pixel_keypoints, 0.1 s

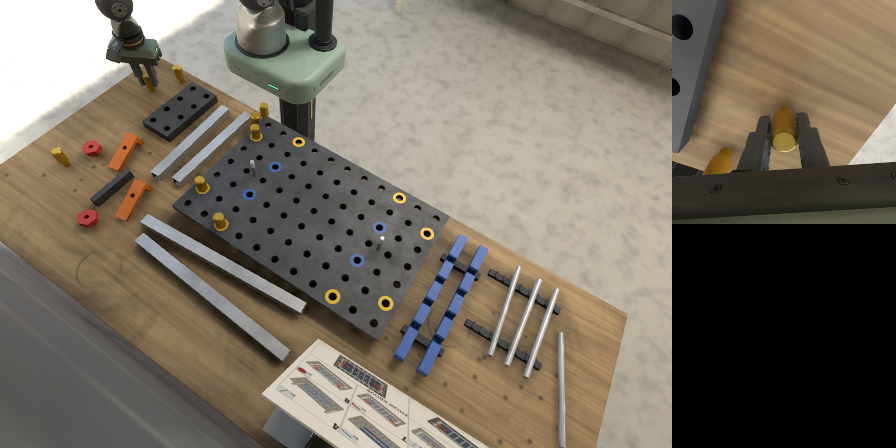R -525 -401 1067, -8 48 87, -100 -8 -4, 23. Base. Camera 807, 7 -49 -87

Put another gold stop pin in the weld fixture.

R294220487315280488307278489
